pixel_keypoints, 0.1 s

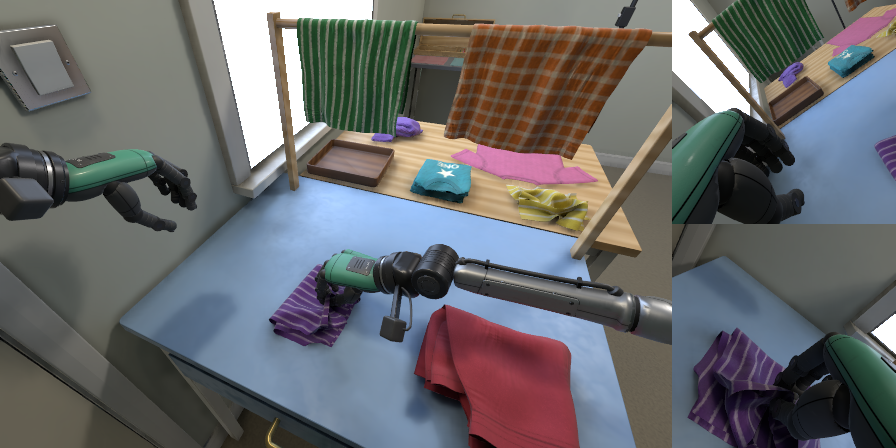R -12 141 557, -28 62 73, -85 -52 12, 0, tips 16 43 123, 22 55 126, 4 52 124, -13 48 122, -28 51 109. L -231 -17 433, 26 54 80, -44 80 -41, 24, tips 15 -27 124, 21 -66 125, 4 -67 125, -12 -67 121, -27 -69 109. Base. Head 6 32. Camera 1281, -2 -76 -65

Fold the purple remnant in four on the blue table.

R513561502497615501488606501t501515494i499489496m500498499r500500500l500500500 L270391500330502498352462502t500500500i500499500m500500500r500500500l500500500 B500500500 E500500
